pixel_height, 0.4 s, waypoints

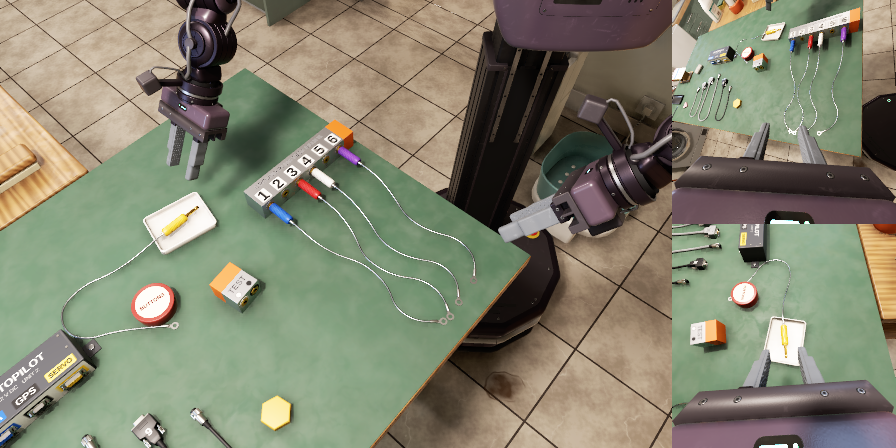R -283 635 547, -36 84 -41, -76 0 65, 38. L 207 546 355, -69 72 4, 53 46 71, 40. Camera 757, -4 83 55, 100 4 0

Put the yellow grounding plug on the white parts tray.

R183157136500500500500 L515225210500500500500
